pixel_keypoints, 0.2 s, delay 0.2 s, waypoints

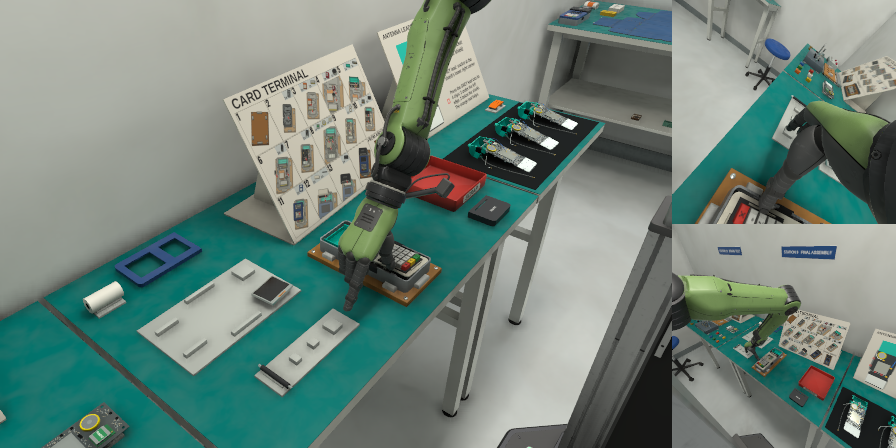R 53 99 862, 1 82 58, -62 46 -64, 76, tips 16 -17 120, 16 104 124, 6 44 74, -10 40 66. Base. Camera 1443, 0 -82 -57

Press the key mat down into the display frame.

R532500500545569495515609505t499513505i499494502m500500499r500501499 B500500500
